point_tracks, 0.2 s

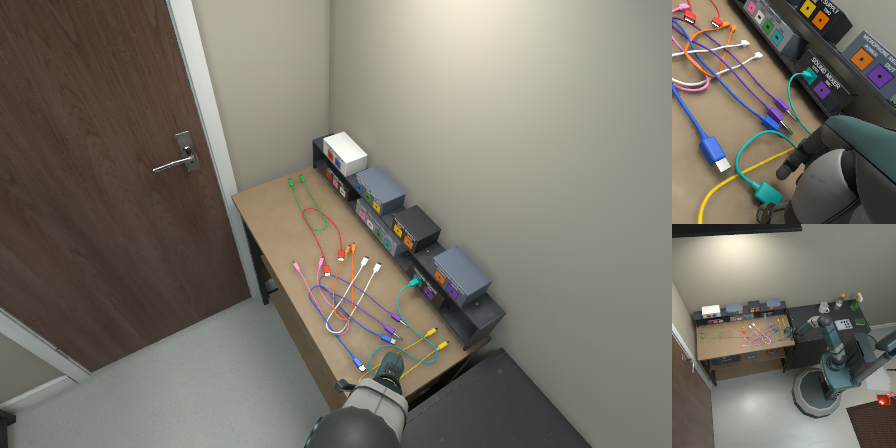R 119 380 926, -4 58 82, 53 -68 50, 17, tips 15 24 125, 15 70 126, 6 44 74. Base. Camera 977, 3 -65 -76
0: (390.5, 362.4, 0.828)
1: (379.4, 382.1, 0.916)
2: (386.4, 368.9, 0.935)
3: (0.015, 0.024, 0.125)
4: (0.015, 0.070, 0.126)
5: (0.006, 0.044, 0.074)
base: (0.000, 0.000, 0.000)

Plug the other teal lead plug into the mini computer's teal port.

0: (389.7, 364.4, 0.836)
1: (378.9, 383.5, 0.925)
2: (385.8, 370.5, 0.944)
3: (0.015, 0.025, 0.125)
4: (0.015, 0.069, 0.125)
